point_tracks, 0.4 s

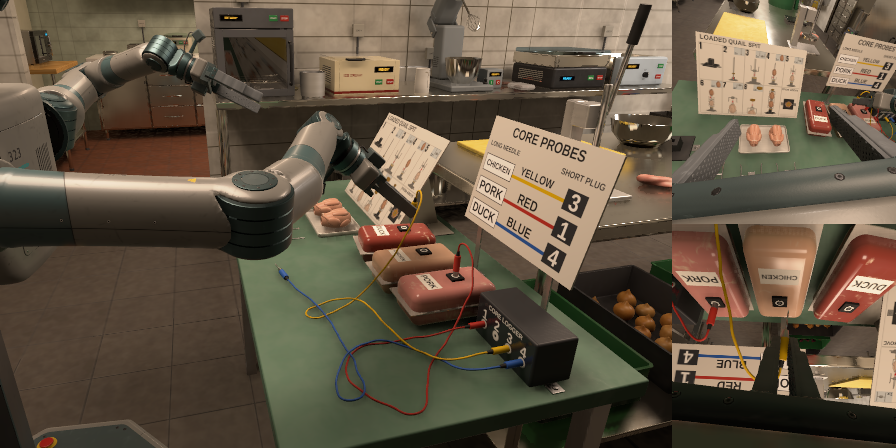R 157 -33 1050, 72 54 43, -19 -44 88, 12. L -207 -315 1265, 89 42 19, 19 3 -98, 128. Camera 1309, 1 -92 -39
0: (369.1, 175.4, 0.998)
1: (410.3, 210.9, 1.036)
2: (405.6, 204.8, 1.064)
10: (211.5, 79.2, 1.243)
11: (255.9, 94.8, 1.193)
12: (254.1, 106.9, 1.338)

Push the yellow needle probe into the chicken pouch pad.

0: (381.3, 188.7, 1.002)
1: (423.8, 218.6, 1.044)
2: (419.8, 215.3, 1.062)
10: (211.6, 79.3, 1.243)
11: (255.9, 94.8, 1.193)
12: (254.2, 106.9, 1.338)
